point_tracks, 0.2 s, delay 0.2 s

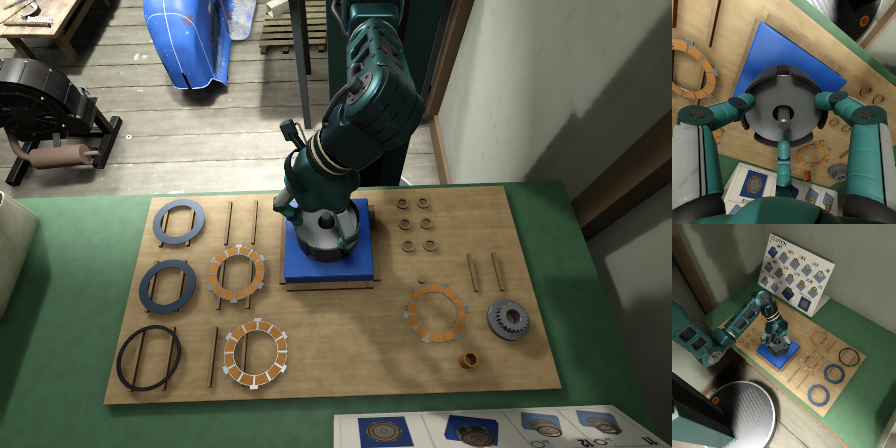R -15 -10 586, 3 46 89, 100 -4 -1, 78, tips 0 -46 152, 42 24 152, -41 24 152. Base. Camera 1450, -1 -46 -89
0: (321.0, 173.4, 0.480)
1: (295.0, 218.2, 0.587)
2: (356.6, 215.6, 0.586)
3: (0.000, -0.046, 0.152)
4: (0.042, 0.024, 0.152)
5: (-0.041, 0.024, 0.152)
base: (0.000, 0.000, 0.000)

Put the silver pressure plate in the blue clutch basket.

0: (322.2, 178.4, 0.490)
1: (300.4, 221.2, 0.597)
2: (351.8, 219.2, 0.597)
3: (0.000, -0.035, 0.150)
4: (0.020, 0.011, 0.147)
5: (-0.021, 0.012, 0.147)
